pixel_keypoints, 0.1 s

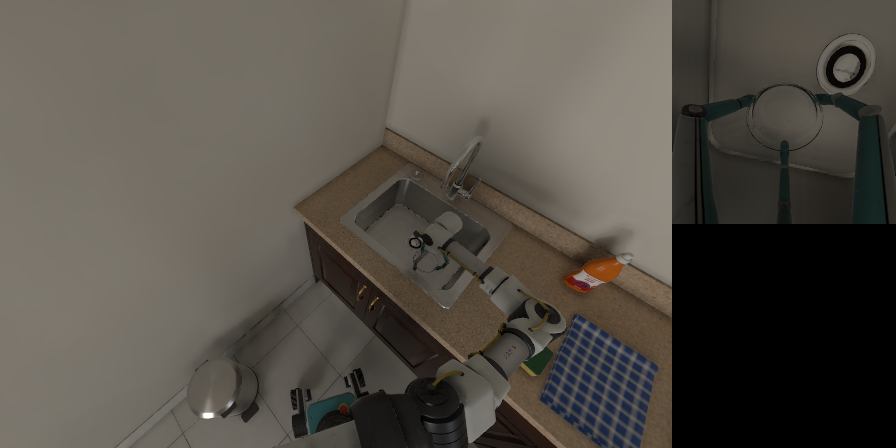R 390 170 1157, 1 57 82, 86 -42 28, 95, tips 0 -53 199, 47 28 199, -46 28 199. Base. Head -15 55. Camera 1820, -1 -57 -82

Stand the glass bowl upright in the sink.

R595536500578564501596548498t500503500i496498500m504498500
